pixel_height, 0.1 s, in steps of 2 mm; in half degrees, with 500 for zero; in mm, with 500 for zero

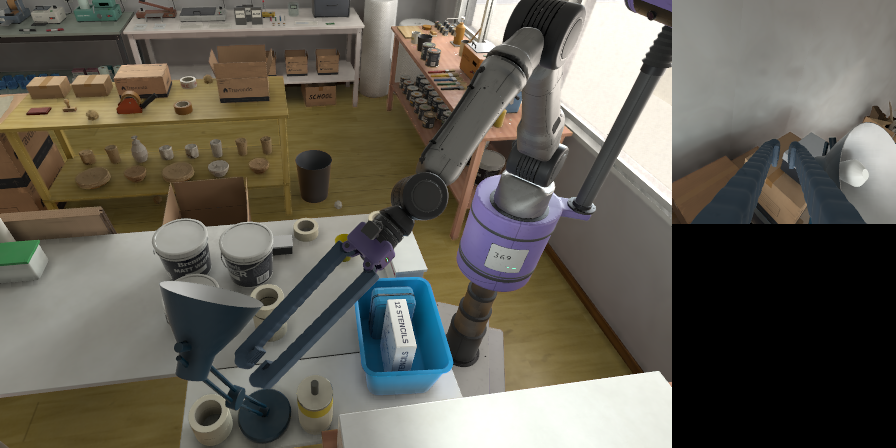R -122 667 380, -69 47 -55, -67 -13 73, 17. Camera 2113, 1 67 75, 100 -2 0

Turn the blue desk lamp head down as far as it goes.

R245350744502485493483
